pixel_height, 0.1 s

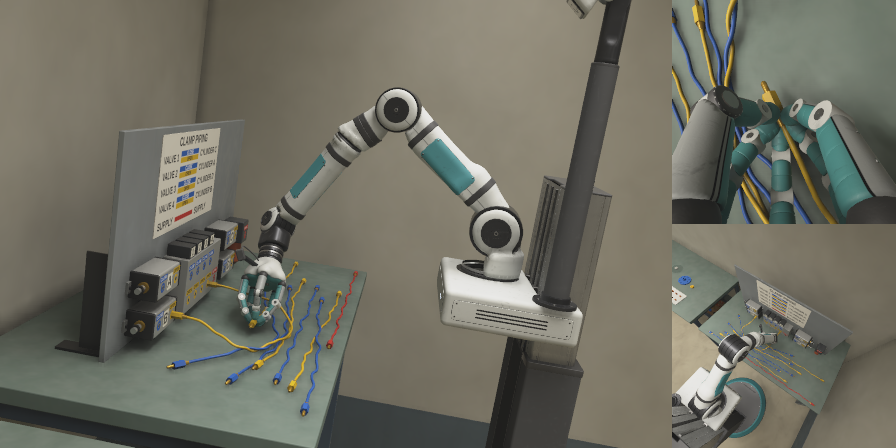R -106 535 1530, -5 77 -64, 5 64 77, 8, tips 0 -20 142, 10 -6 146, 7 4 146, -7 4 147, -9 -6 146. Base. Camera 565, 3 19 98, 99 -15 0

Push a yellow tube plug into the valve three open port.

R256314040488500501522t500522485i460515460m472467456r528467456l539517459 B500500500
